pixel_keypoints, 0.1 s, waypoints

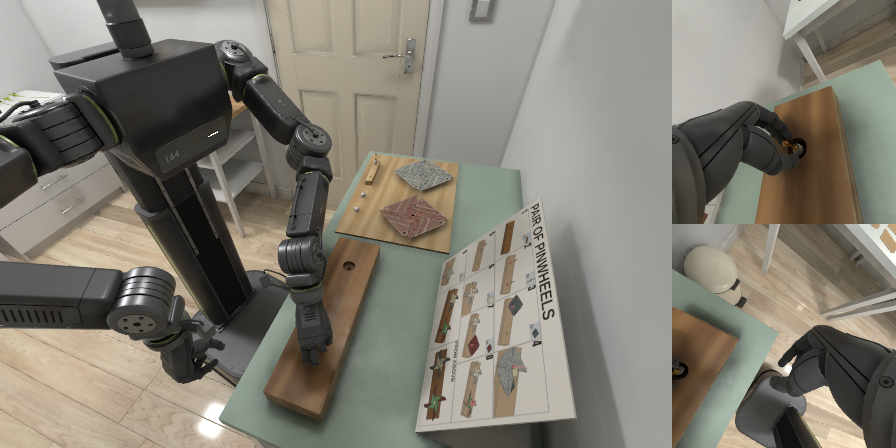R -214 234 558, 37 22 90, -38 92 -7, 8, tips 12 25 105, 13 54 105, 5 37 62, -8 34 56, -18 33 50. L -51 254 635, 5 74 67, -18 -65 74, 22, tips 13 -22 104, 20 -57 105, 6 -56 105, -8 -34 52, -18 -33 47. Base. Camera 1438, -6 -74 -67

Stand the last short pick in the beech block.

R321712500383683500377705500t500500500i499500500m500499501r500500499l500500500 L464617452471657456473682461t499500500i500501500m500500500r500500503l500500501 B500500500
